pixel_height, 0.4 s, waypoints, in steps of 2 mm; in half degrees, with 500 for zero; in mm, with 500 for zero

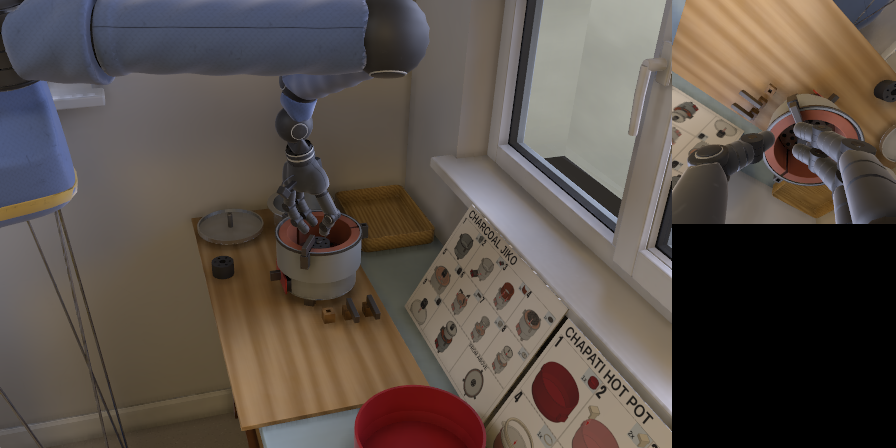R -39 843 1466, 16 98 14, -77 3 63, 23, tips 0 -24 176, 15 22 178, -15 22 178. Camera 1847, 0 50 87, 100 -1 0

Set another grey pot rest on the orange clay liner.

R326232497528571496500t500501500i500500500m500500500
